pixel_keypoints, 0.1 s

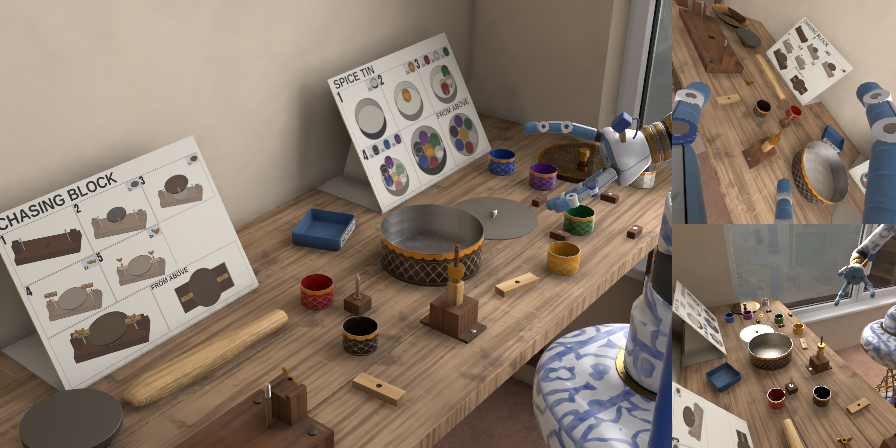R 325 -69 1445, -94 32 15, -3 -50 86, 142, tips 0 -82 147, 71 41 147, -71 41 147. Base. Camera 941, -1 -88 -48

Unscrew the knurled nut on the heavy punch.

R785396500722472498697408502 B500500500
